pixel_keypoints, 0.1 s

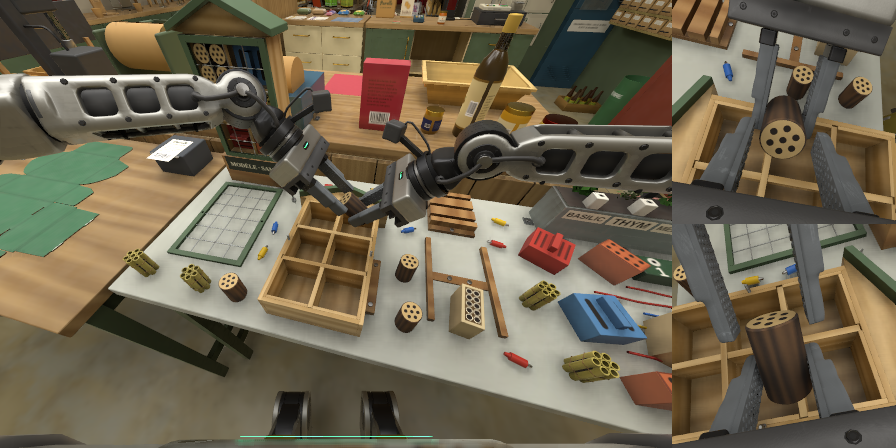R 42 -23 418, -69 34 64, 23 -73 64, 35. L 11 -48 400, 69 59 42, -23 73 -64, 47. Base. Head 0 49. Camera 443, 0 -66 -75

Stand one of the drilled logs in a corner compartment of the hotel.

R580436500520493508524469493 L454385501502472518508446485 B500500500 E500500
